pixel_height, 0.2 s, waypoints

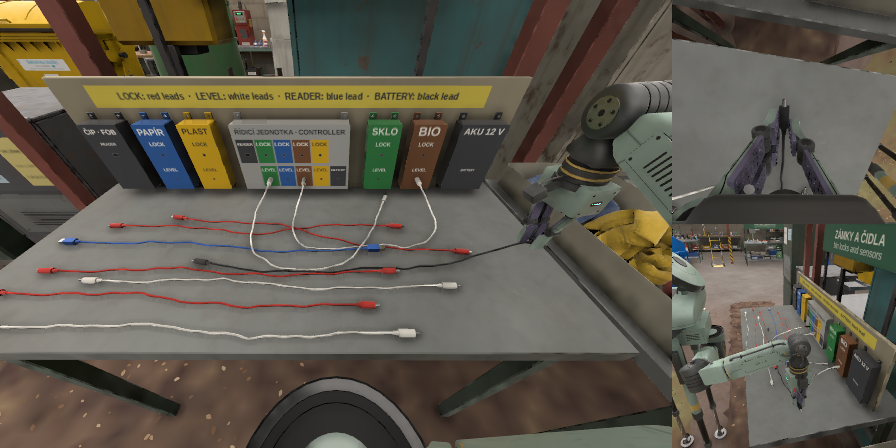R 414 333 327, 8 100 1, 14 0 -99, 12. Base. Head 0 42. Camera 407, 0 67 74, 100 0 0

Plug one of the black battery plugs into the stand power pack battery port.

R531213114500467497488 B500500500
